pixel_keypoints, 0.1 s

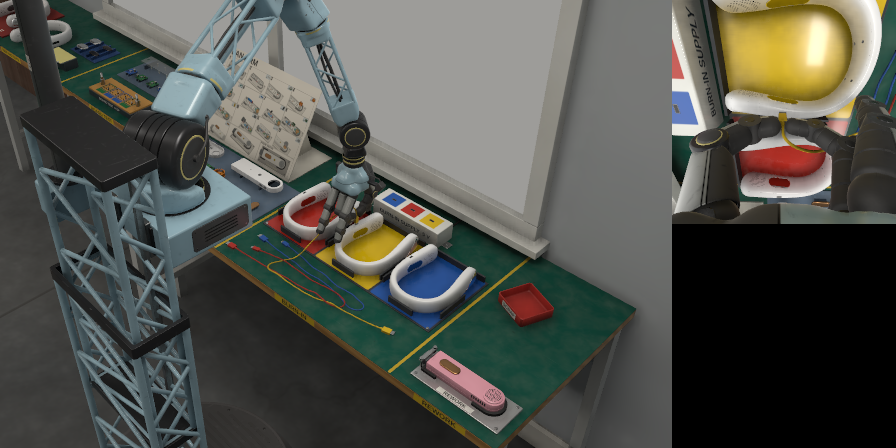R 55 -21 2300, 4 81 59, -71 44 -55, 4, tips 0 -16 158, 30 100 175, 0 11 160, -30 107 171. Base. Camera 1489, 0 -78 -62

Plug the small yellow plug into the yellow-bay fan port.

R517436501521487500517491502t500511494i500500500m500482489r500500500 B500500500
